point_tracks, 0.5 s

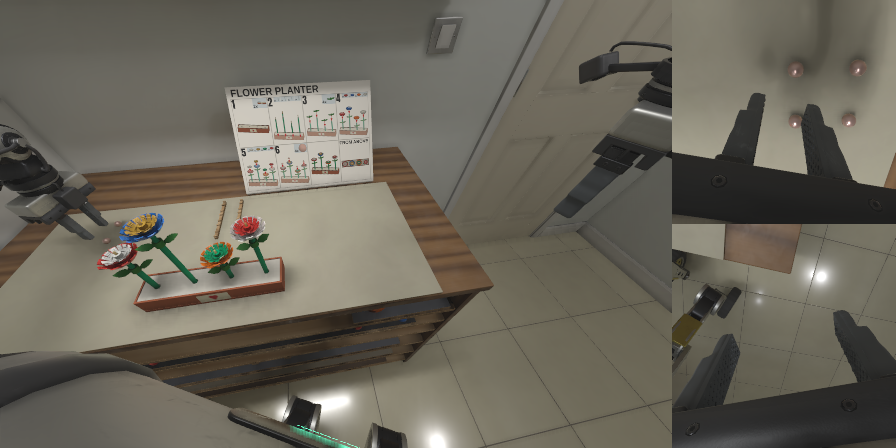R 345 -41 314, 0 67 74, 82 -42 38, 78. L -571 10 526, 0 68 74, 9 -73 67, 32. Base. Camera 469, 0 -68 -74
0: (677.9, 101.7, 0.225)
1: (566.2, 207.6, 0.295)
2: (594.5, 181.3, 0.333)
10: (42.8, 186.4, 0.438)
11: (100.8, 219.1, 0.544)
12: (82.7, 235.6, 0.509)
base: (0.000, 0.000, 0.000)

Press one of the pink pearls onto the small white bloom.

10: (50.7, 197.2, 0.466)
11: (104.4, 226.1, 0.572)
12: (87.6, 242.2, 0.538)
